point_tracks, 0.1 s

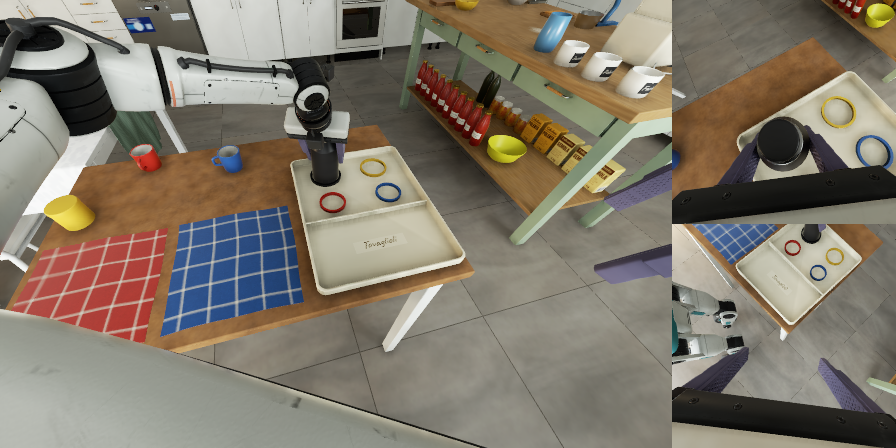R 352 10 316, -24 45 86, 61 -62 49, 128. L -27 -180 669, 8 18 98, 99 13 -10, 71. Base. Head 14 52. Camera 481, 0 -62 -78
0: (788.2, 170.6, 0.213)
1: (613.5, 273.7, 0.280)
2: (620.3, 197.1, 0.353)
10: (318.3, 130.3, 0.551)
11: (341.7, 156.7, 0.664)
12: (308.0, 153.3, 0.673)
base: (0.000, 0.000, 0.000)
head: (0.249, 0.902)

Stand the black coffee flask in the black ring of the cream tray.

0: (788.5, 170.6, 0.213)
1: (613.6, 273.5, 0.280)
2: (620.4, 197.1, 0.353)
10: (318.4, 131.5, 0.553)
11: (337.9, 157.2, 0.667)
12: (311.8, 154.5, 0.675)
